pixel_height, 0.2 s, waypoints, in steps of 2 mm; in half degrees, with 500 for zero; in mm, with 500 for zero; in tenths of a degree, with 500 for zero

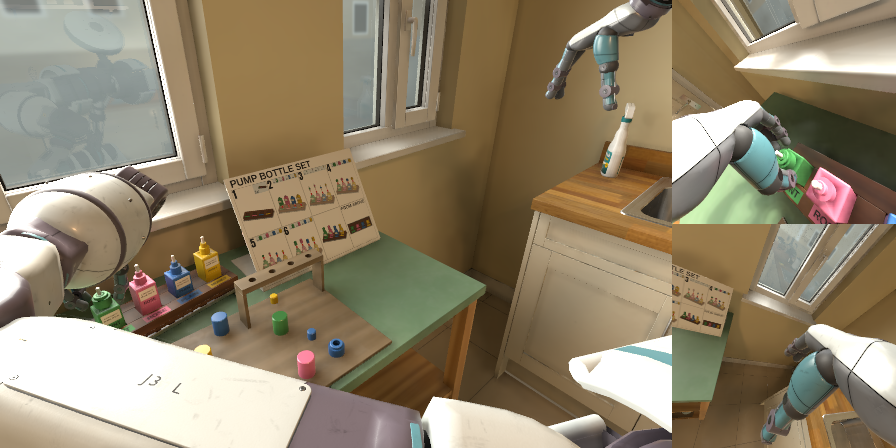R 499 135 814, 0 100 0, -24 0 97, 119, tips 21 -14 152, 30 130 154, 6 130 155. L -490 484 624, -3 100 0, 96 3 28, 43, tips 22 -26 153, 34 -90 155, 9 -90 155. Base. Camera 1455, -1 46 89, 100 2 0

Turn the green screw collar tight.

R579095660500500500500 L100295486497447501499t500501500i500500500 B500500500
